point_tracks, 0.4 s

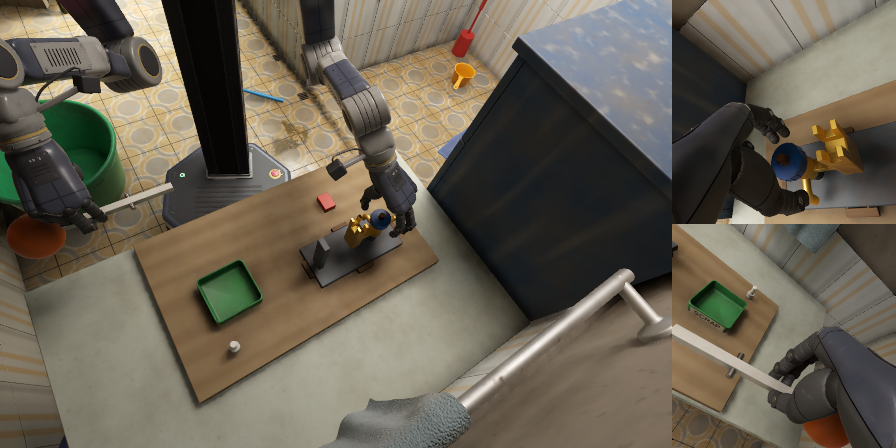R -395 -15 599, -15 45 88, 52 79 -31, 7, tips 16 33 125, 25 54 127, 7 55 125, -10 43 56, -22 42 51. L 94 -13 769, -15 45 88, -75 -63 19, 66, tips 16 -6 124, 24 -87 125, 6 -87 125, -10 -40 66, -21 -39 59. Base. Camera 783, 15 -45 -88
0: (53.2, 171.7, 0.494)
1: (89.2, 207.4, 0.604)
2: (94.3, 220.3, 0.595)
3: (0.016, 0.033, 0.125)
4: (0.025, 0.054, 0.127)
5: (0.007, 0.055, 0.125)
6: (-0.010, 0.043, 0.056)
7: (-0.022, 0.042, 0.051)
10: (397.3, 186.1, 0.664)
11: (364.2, 204.2, 0.778)
12: (396.1, 230.0, 0.761)
13: (0.016, -0.006, 0.124)
14: (0.024, -0.087, 0.125)
15: (0.006, -0.087, 0.125)
16: (-0.010, -0.040, 0.066)
17: (-0.021, -0.039, 0.059)
base: (0.000, 0.000, 0.000)

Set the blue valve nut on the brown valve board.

0: (52.9, 171.3, 0.493)
1: (89.5, 208.7, 0.602)
2: (93.4, 218.4, 0.596)
3: (0.019, 0.051, 0.119)
4: (0.022, 0.043, 0.123)
5: (0.006, 0.048, 0.121)
6: (-0.011, 0.043, 0.056)
7: (-0.021, 0.041, 0.052)
10: (397.2, 186.1, 0.664)
11: (366.3, 205.9, 0.776)
12: (393.8, 228.2, 0.762)
13: (0.015, -0.012, 0.124)
14: (0.024, -0.080, 0.125)
15: (0.006, -0.082, 0.125)
